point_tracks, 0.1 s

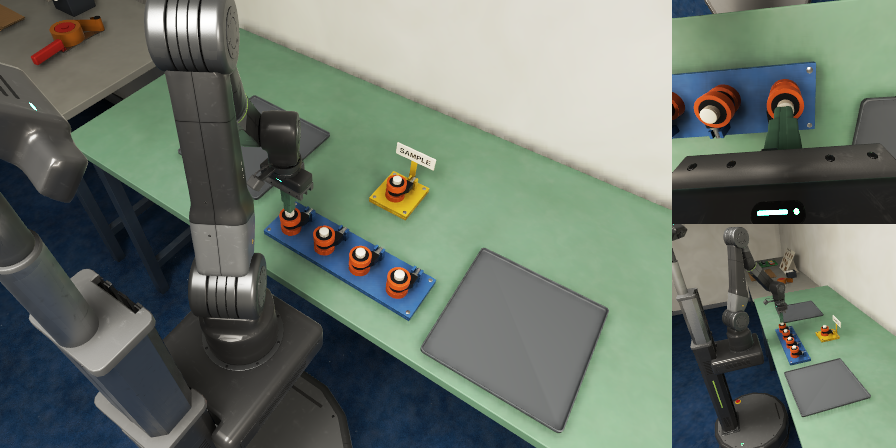R -108 -42 1170, 0 63 77, -82 -45 36, 0. Base. Camera 982, 1 -63 -78
0: (284.8, 167.7, 1.078)
1: (291.9, 206.9, 1.167)
2: (285.1, 203.1, 1.174)
base: (0.000, 0.000, 0.000)

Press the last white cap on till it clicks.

0: (284.4, 170.3, 1.085)
1: (291.4, 208.8, 1.175)
2: (284.6, 205.0, 1.182)
